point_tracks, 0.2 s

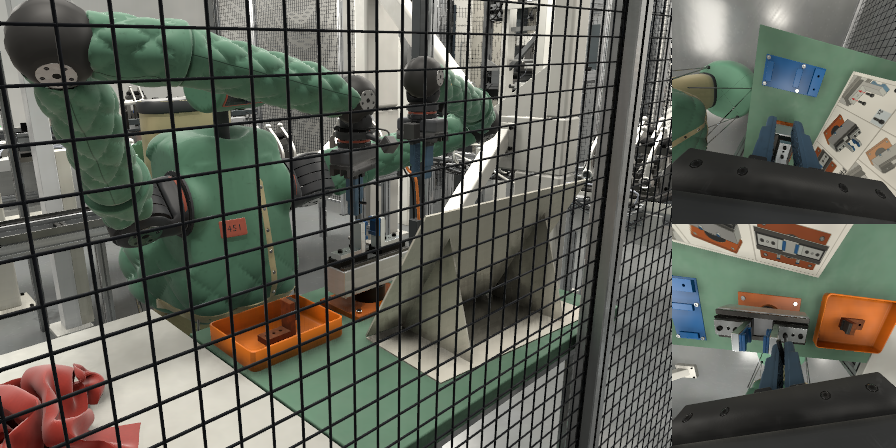R 37 -31 1100, 2 96 29, -49 26 -83, 4. L 193 -117 1272, 3 96 27, 66 19 -73, 22. Camera 1310, -2 -96 -28
0: (353.2, 146.0, 1.066)
1: (356.8, 205.7, 1.111)
2: (351.0, 208.7, 1.090)
10: (421.1, 117.5, 1.239)
11: (427.4, 172.4, 1.257)
12: (413.2, 170.1, 1.287)

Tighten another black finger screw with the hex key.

0: (351.6, 145.7, 1.065)
1: (356.6, 206.3, 1.103)
2: (348.1, 207.9, 1.093)
10: (421.1, 117.5, 1.239)
11: (427.4, 172.5, 1.257)
12: (413.3, 170.2, 1.287)
